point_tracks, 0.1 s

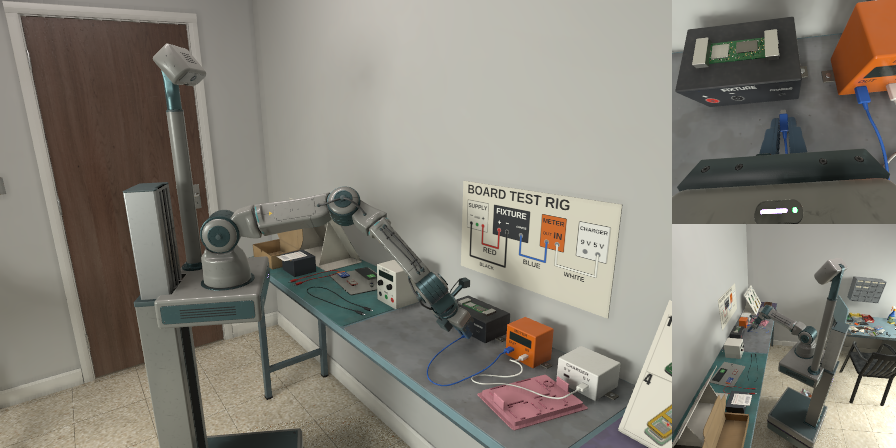R 381 320 1304, 55 66 51, 52 21 -83, 11. Base. Camera 701, -4 -97 -26
0: (447.0, 308.8, 1.243)
1: (460.1, 329.5, 1.317)
2: (468.2, 333.9, 1.291)
base: (0.000, 0.000, 0.000)

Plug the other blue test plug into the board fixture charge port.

0: (451.2, 307.5, 1.250)
1: (464.6, 328.4, 1.322)
2: (471.3, 332.0, 1.301)
